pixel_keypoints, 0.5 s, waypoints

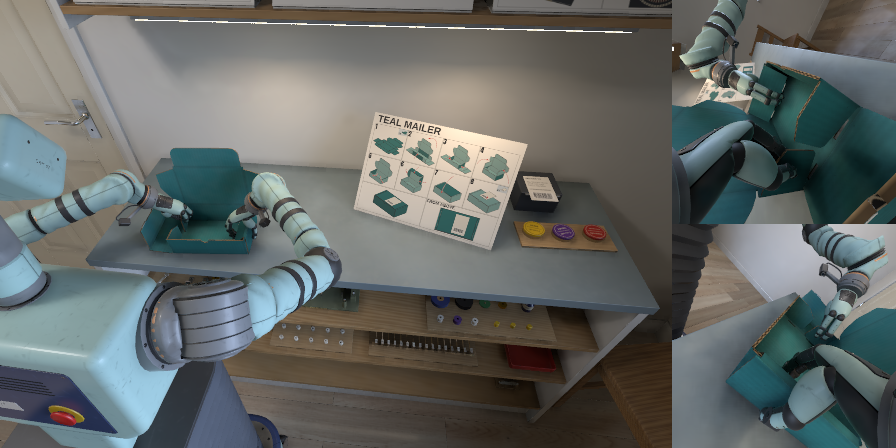R -267 33 1102, 1 71 71, -99 -7 9, 44, tips 13 11 104, 18 68 106, 4 68 105. L -451 -14 1123, 3 40 92, -100 1 2, 0, tips 11 -34 103, 18 -44 105, 4 -42 104. Base. Camera 820, -1 -71 -71

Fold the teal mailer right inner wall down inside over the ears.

R401469501415516502403514500t502526495i500483496m500491498 L331465503343493503353492503t505463474i498524486m501515490 B500500500
